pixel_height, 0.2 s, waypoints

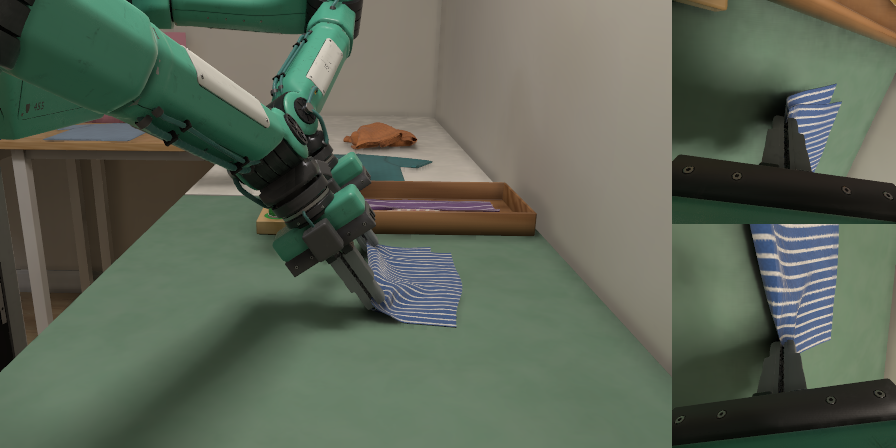R 43 296 680, 57 82 -2, 82 -57 -4, 2. L 49 296 881, 58 82 -1, 82 -58 -2, 2. Base. Camera 321, 0 29 96, 100 -1 0

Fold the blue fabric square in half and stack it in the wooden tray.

R371293025500500500498 L367239026500500500498 B500499500
